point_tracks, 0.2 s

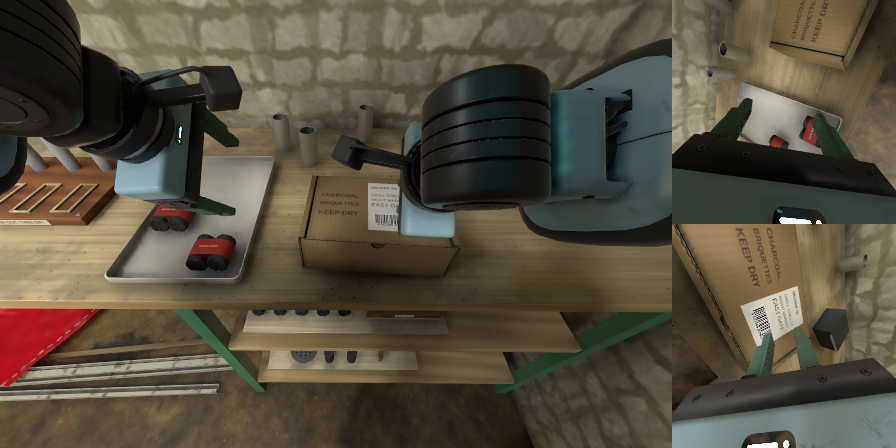R 100 -40 368, 5 3 100, 5 -100 3, 29. L -144 -65 338, 18 14 97, 0 99 -14, 85. Base. Head 3 46. Camera 1195, 0 -69 -72
0: (432.1, 177.9, 0.249)
1: (404.0, 212.3, 0.368)
2: (405.4, 178.1, 0.369)
10: (141.8, 128.3, 0.221)
11: (222.4, 212.9, 0.331)
12: (227.1, 135.8, 0.345)
base: (0.000, 0.000, 0.000)
head: (0.052, 0.811)

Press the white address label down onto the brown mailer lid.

0: (494.5, 162.7, 0.221)
1: (441.8, 214.3, 0.340)
2: (444.1, 158.8, 0.342)
10: (142.0, 127.5, 0.221)
11: (222.7, 212.5, 0.330)
12: (227.3, 135.3, 0.345)
head: (0.053, 0.812)
